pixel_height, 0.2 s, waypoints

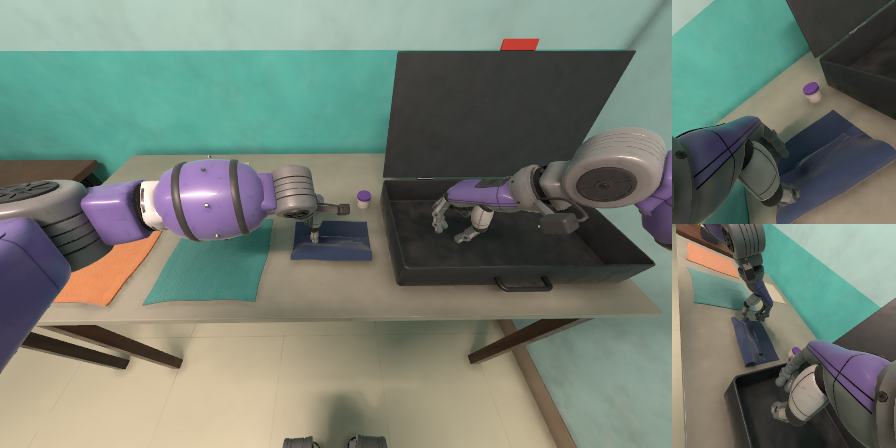R 226 341 281, 0 100 0, -64 0 77, 22, tips 15 28 124, 24 65 126, 6 65 125, -10 40 66. L -50 437 363, 0 100 -7, -3 -7 -100, 43, tips 15 -18 125, 21 -76 125, 4 -76 125, -13 -75 122. Base. Head 0 49. Camera 519, 0 75 66, 100 0 0

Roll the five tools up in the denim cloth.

R450230178500500500499t500499500i500501500m499500500r500500500 L320231077502499500531t500518500i500483500m500483500r500485500
